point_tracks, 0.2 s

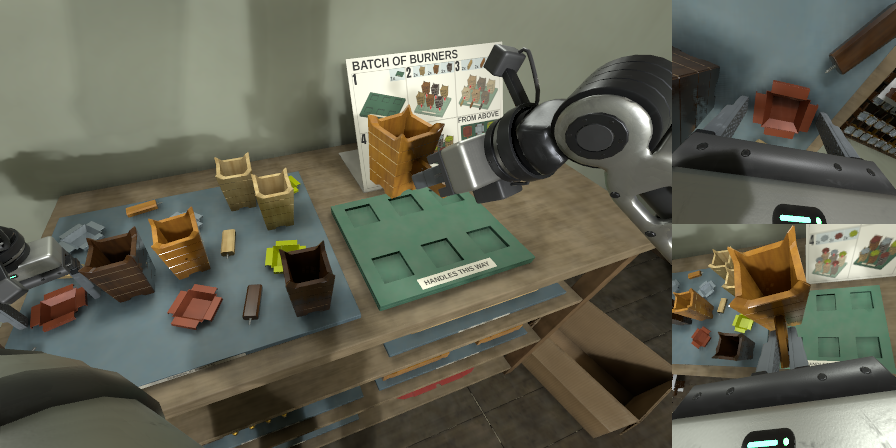R 124 -62 415, -37 8 93, 86 -34 37, 13. L -467 136 518, 0 71 71, -84 38 -38, 94. Base. Head 26 45. Camera 1339, 0 -71 -71
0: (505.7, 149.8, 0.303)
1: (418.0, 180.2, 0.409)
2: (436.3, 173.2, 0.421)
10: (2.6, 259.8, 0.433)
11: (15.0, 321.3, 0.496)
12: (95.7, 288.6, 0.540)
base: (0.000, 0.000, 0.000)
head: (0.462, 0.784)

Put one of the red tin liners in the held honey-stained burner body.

0: (506.0, 149.8, 0.303)
1: (421.7, 178.7, 0.411)
2: (432.9, 174.4, 0.418)
10: (2.3, 260.0, 0.433)
11: (22.8, 318.3, 0.500)
12: (88.5, 291.7, 0.535)
